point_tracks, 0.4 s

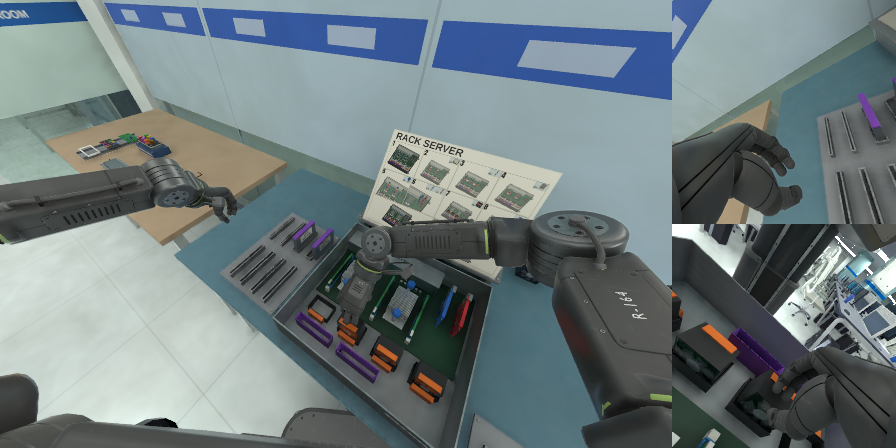R 51 222 553, 0 69 72, -57 59 -57, 16, tips 13 25 104, 20 54 105, 5 54 105, -8 34 55, -18 33 50. L -289 -22 604, 0 69 72, -8 72 -69, 18, tips 13 -24 104, 20 -54 105, 6 -55 105, -8 -34 56, -18 -33 50. Base. Camera 636, 0 -69 -72
0: (359.4, 289.8, 0.466)
1: (359.3, 307.1, 0.563)
2: (351.7, 319.2, 0.543)
3: (0.013, 0.025, 0.104)
4: (0.020, 0.054, 0.105)
5: (0.005, 0.054, 0.105)
6: (-0.008, 0.034, 0.055)
7: (-0.018, 0.033, 0.050)
10: (209.9, 177.4, 0.518)
11: (225.0, 219.6, 0.591)
12: (230.7, 210.0, 0.617)
13: (0.013, -0.024, 0.104)
14: (0.020, -0.054, 0.105)
15: (0.006, -0.055, 0.105)
16: (-0.008, -0.034, 0.056)
17: (-0.018, -0.033, 0.050)
base: (0.000, 0.000, 0.000)

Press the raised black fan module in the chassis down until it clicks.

0: (357.3, 290.9, 0.471)
1: (357.7, 307.8, 0.568)
2: (349.7, 320.3, 0.546)
3: (0.013, 0.024, 0.104)
4: (0.020, 0.054, 0.106)
10: (209.9, 177.4, 0.518)
11: (225.0, 219.7, 0.591)
12: (230.7, 210.0, 0.617)
13: (0.013, -0.025, 0.104)
14: (0.020, -0.055, 0.106)
16: (-0.009, -0.033, 0.056)
